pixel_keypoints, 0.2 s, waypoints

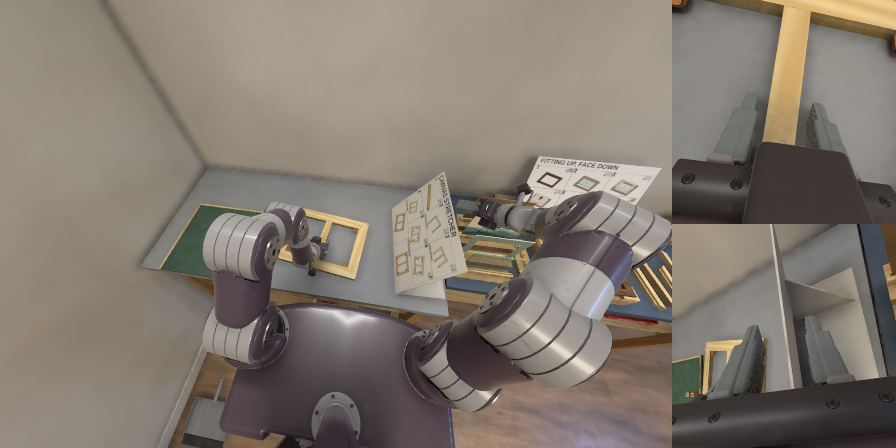R 427 -55 736, -29 -25 92, 86 35 37, 40. L -65 80 976, 20 -17 97, 96 23 -16, 48. Base. Camera 882, 0 -56 -83

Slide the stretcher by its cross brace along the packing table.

R663485500 L476539505 B500501500
